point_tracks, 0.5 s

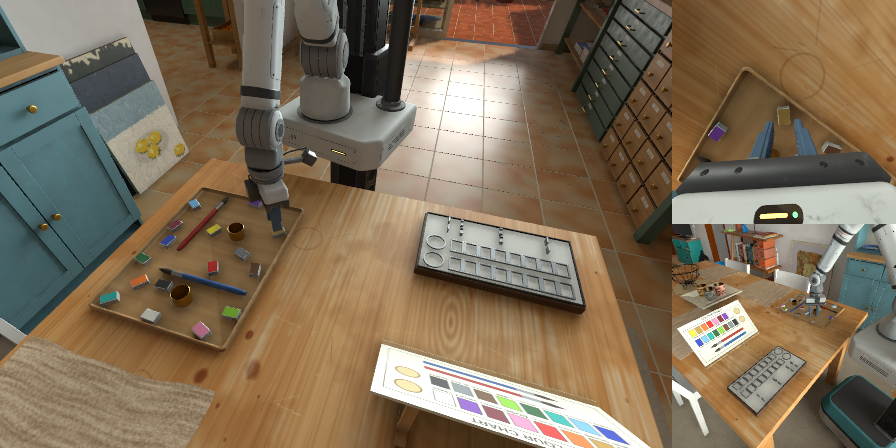R -136 -9 754, -1 72 70, 42 64 -65, 28. Camera 574, 1 -72 -70
0: (266.5, 174.7, 0.671)
1: (270.1, 212.4, 0.770)
2: (276.7, 226.2, 0.738)

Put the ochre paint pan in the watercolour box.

0: (266.7, 176.9, 0.674)
1: (270.3, 214.2, 0.773)
2: (276.9, 227.9, 0.742)
